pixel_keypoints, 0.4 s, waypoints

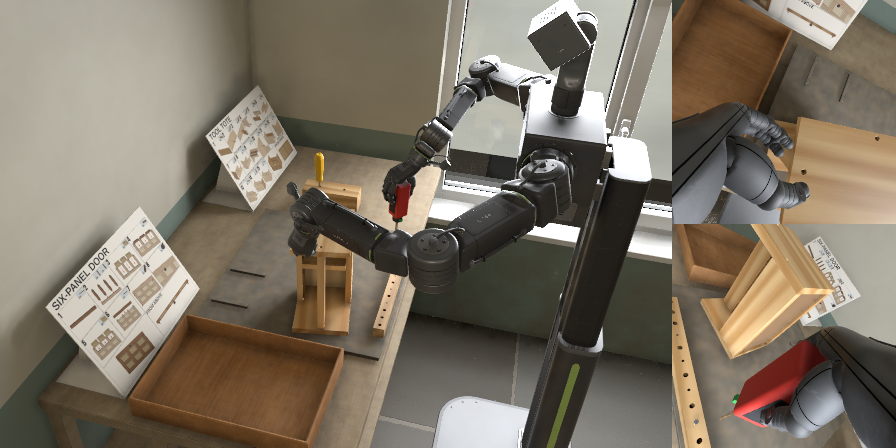R 178 -71 1893, -5 81 58, -93 18 -33, 36, tips 11 15 104, 17 62 105, 4 65 105, -11 55 102, -24 60 92. L -61 29 1594, 34 -3 94, 61 -75 -24, 36, tips 13 -15 104, 20 -64 106, 5 -64 105, -8 -34 55, -18 -33 50. Base. Camera 2134, 2 -81 -58

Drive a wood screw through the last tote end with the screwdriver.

R570427505573480503560484505t507546477i499468487m500479491r502504501l500500500 L468565504490522499480555505t500500500i500499500m500500500r500500500l500500500 B500500500
